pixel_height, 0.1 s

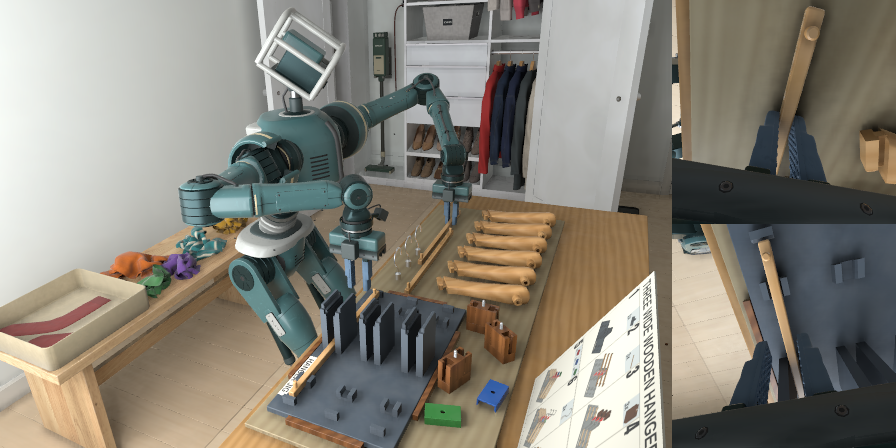R 19 568 986, 0 100 -1, 88 -1 -47, 26. L 322 654 1496, 0 100 -1, 88 0 -47, 11. Base. Camera 678, -2 40 92, 100 6 0

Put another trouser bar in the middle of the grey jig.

R358281113 L450218027500500500489 B500500500
